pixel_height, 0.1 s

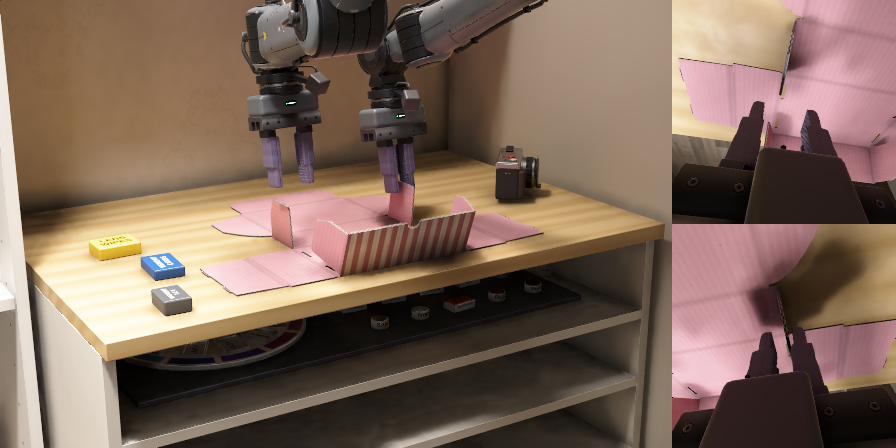R 95 463 1718, 10 98 -18, 87 0 49, 19. L -71 415 1587, 9 98 -16, 87 0 49, 40. Base. Camera 527, 0 29 96, 100 1 0

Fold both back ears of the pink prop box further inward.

R398189053500500500499 L290176111 B500500500
